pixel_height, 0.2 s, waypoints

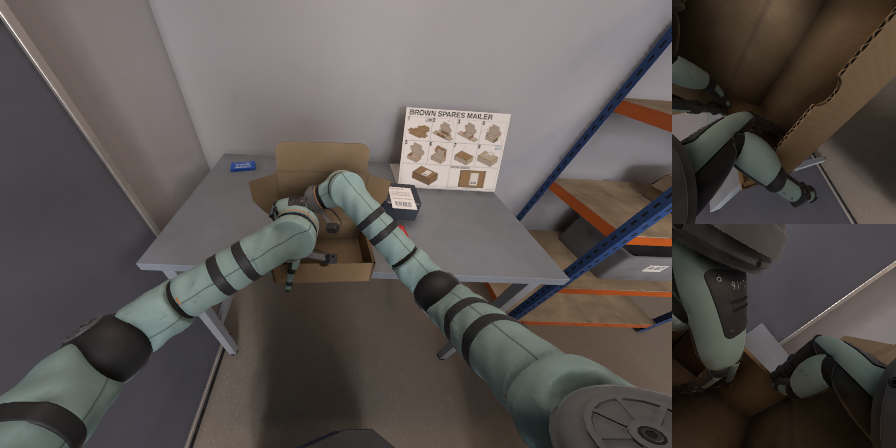R -121 407 416, -37 92 9, -93 -37 0, 0, tips 12 33 104, 18 41 105, 4 40 104. L -91 468 314, -18 94 -28, 19 -24 -95, 79, tips 14 6 103, 18 -81 106, 3 -90 105. Base. Head -18 33. Camera 495, 4 68 73, 100 -6 0

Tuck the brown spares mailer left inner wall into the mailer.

R279225089500500498536t499472503i503530504m499531505 L286274021498500499499t500500500i501501500m500500500 B500500500 E500500
